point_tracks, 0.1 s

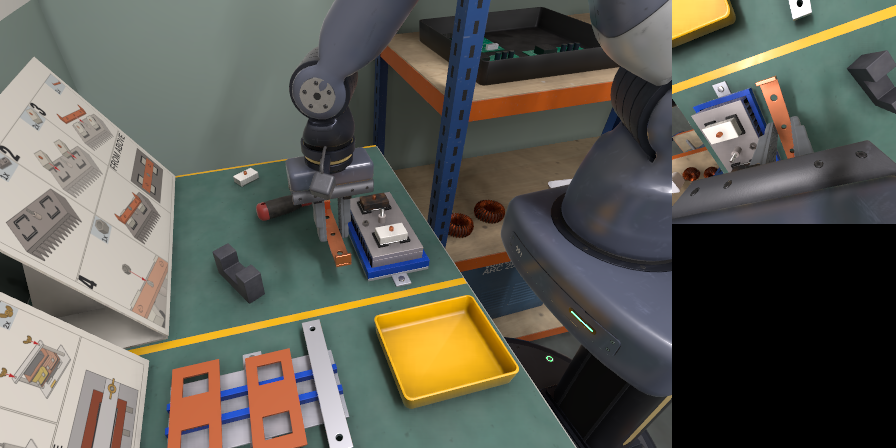R -5 9 627, 4 77 63, -97 18 -16, 22. Base. Camera 471, -3 -77 -64
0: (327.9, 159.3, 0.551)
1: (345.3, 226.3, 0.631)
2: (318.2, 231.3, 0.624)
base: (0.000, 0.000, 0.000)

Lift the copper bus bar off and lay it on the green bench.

0: (329.2, 184.1, 0.577)
1: (338.6, 246.9, 0.654)
2: (326.1, 249.2, 0.651)
